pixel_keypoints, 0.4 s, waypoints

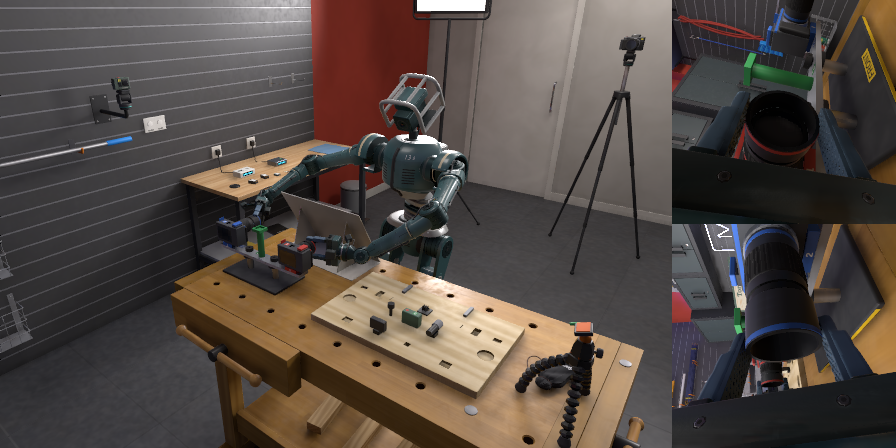R -350 -12 2093, -10 53 -84, -20 82 54, 59. L -101 87 1862, -96 -14 25, -3 91 41, 59. Base. Camera 969, -1 -92 -40

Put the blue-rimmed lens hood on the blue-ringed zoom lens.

R425474500420485502418503498 L502541497472545496472522498
